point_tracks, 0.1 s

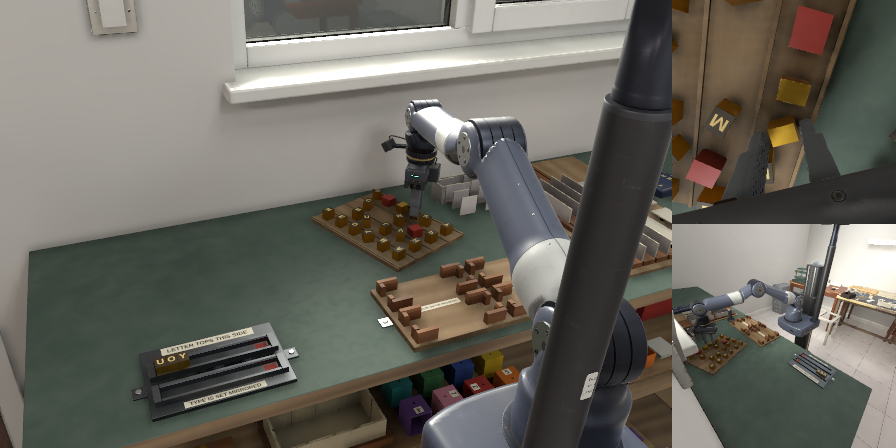R 188 -39 1448, -2 86 51, 30 -48 83, 31. Base. Camera 728, 1 -86 -50
0: (419.5, 159.3, 1.387)
1: (413.0, 211.2, 1.427)
2: (417.2, 201.3, 1.469)
base: (0.000, 0.000, 0.000)

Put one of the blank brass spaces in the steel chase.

0: (419.5, 160.5, 1.389)
1: (414.3, 209.2, 1.441)
2: (416.0, 205.3, 1.458)
